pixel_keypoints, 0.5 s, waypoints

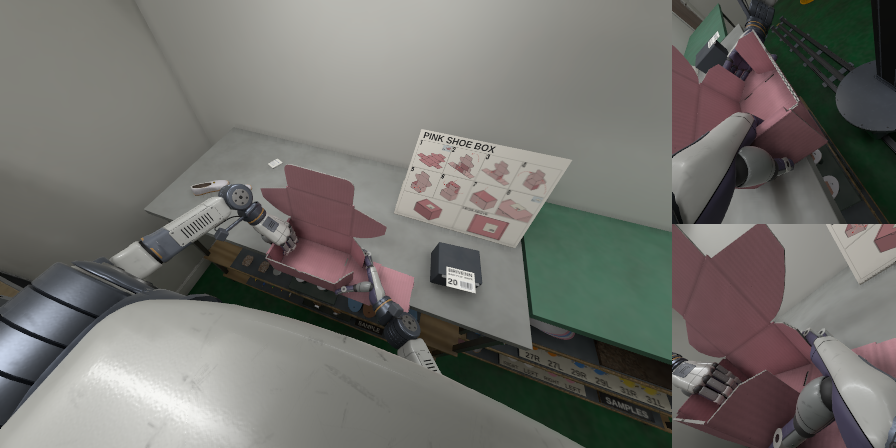R 24 141 677, -92 -21 31, 35 -80 49, 96, tips 1 -17 118, 21 130 107, 4 130 108, -13 131 105, -32 129 77. L -186 81 734, -6 54 84, -93 -34 15, 5, tips 16 -49 124, 20 -70 124, 5 -69 125, -12 -69 121, -27 -90 109. Base. Head 21 56. Camera 1532, 0 -57 -82

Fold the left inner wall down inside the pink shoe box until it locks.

R545591525500596513513548520t499507503i500500500m500500500r500500500l496500500 L437511532442538525446540527t502478490i500502500m500505499r500501500l500500500 B500500500
